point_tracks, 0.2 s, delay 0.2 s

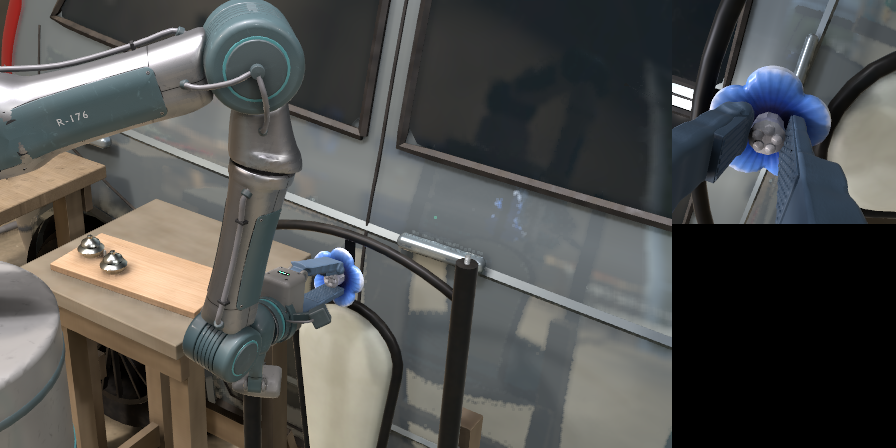R -7 93 1396, 55 -24 80, -9 94 34, 23. Base. Camera 1623, 3 -89 -46
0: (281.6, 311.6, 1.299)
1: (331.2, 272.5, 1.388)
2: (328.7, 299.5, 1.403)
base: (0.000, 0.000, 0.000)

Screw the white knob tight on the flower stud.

0: (276.6, 306.9, 1.302)
1: (329.5, 279.7, 1.393)
2: (320.0, 284.4, 1.405)
